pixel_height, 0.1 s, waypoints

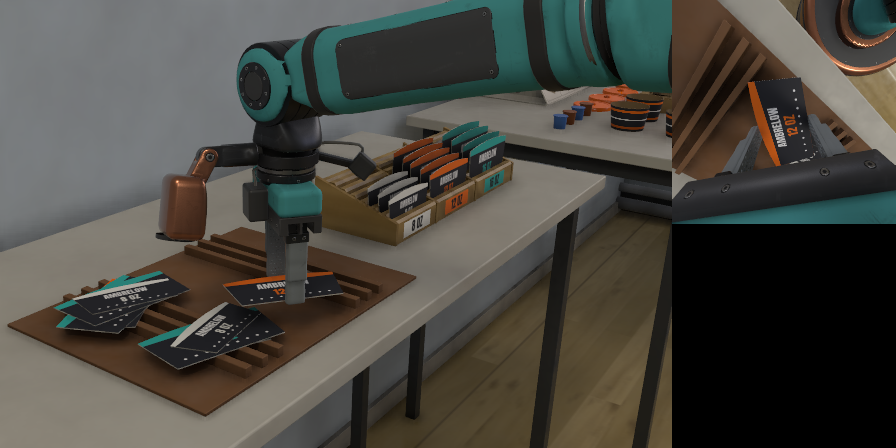R -48 379 849, 0 100 -1, 34 0 -94, 65. Camera 430, 1 34 94, 100 -2 0

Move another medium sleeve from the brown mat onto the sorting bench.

R326266051501553499492
